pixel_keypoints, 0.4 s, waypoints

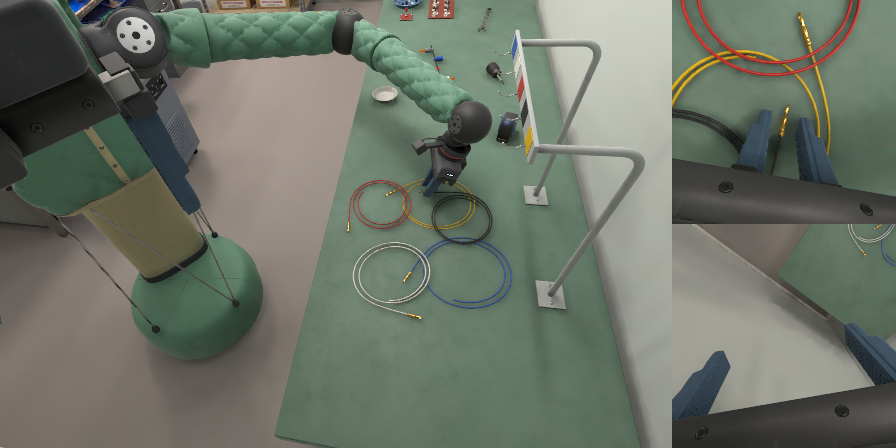R -144 12 225, 10 61 79, 79 -53 30, 110. L 230 -92 980, -24 58 78, 6 -79 60, 24. Camera 764, -11 -61 -79

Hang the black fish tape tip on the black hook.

R091223499135629499351444500 L611399511
